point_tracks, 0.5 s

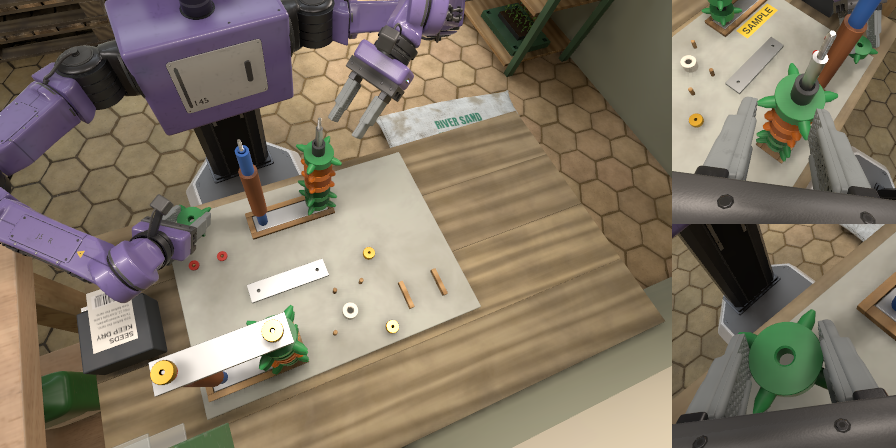R -296 -14 748, 12 -42 90, 98 22 -3, 53. L 21 -174 632, -54 78 33, -76 -62 22, 43. Base. Camera 786, 6 -40 -91
0: (156.8, 243.6, 0.640)
1: (172.5, 212.1, 0.750)
2: (207.2, 219.9, 0.747)
10: (387.7, 57.4, 0.593)
11: (333.2, 111.8, 0.639)
12: (361.0, 132.0, 0.625)
base: (0.000, 0.000, 0.000)

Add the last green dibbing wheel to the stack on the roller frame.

0: (138.9, 189.4, 0.542)
1: (177.2, 163.3, 0.652)
2: (207.2, 178.3, 0.643)
10: (403.8, 123.7, 0.612)
11: (356.6, 180.1, 0.652)
12: (388.3, 196.0, 0.643)
